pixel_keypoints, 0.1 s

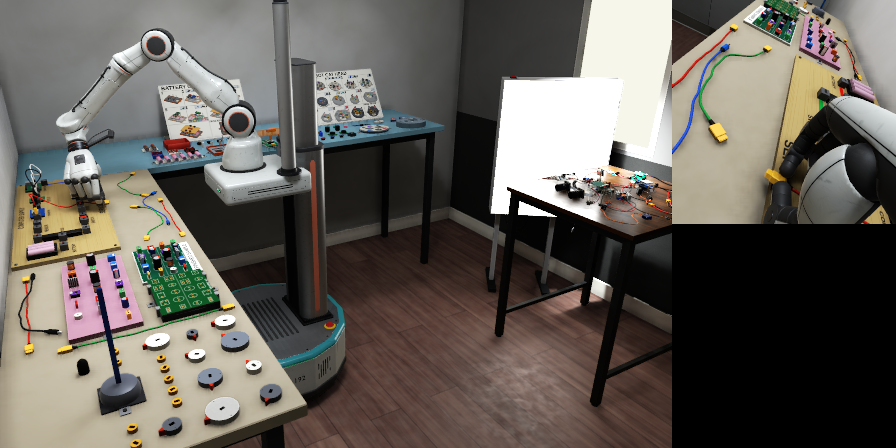R -804 -67 1864, 16 90 42, 31 35 -88, 0, tips 26 50 154, 26 80 157, 9 64 89, -15 61 79, -31 59 72. Base. Camera 1516, -2 -92 -39

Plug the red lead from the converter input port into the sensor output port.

R255423500267471498266473503t500502500i500496498m500500500r500500500l501500500 B500500500
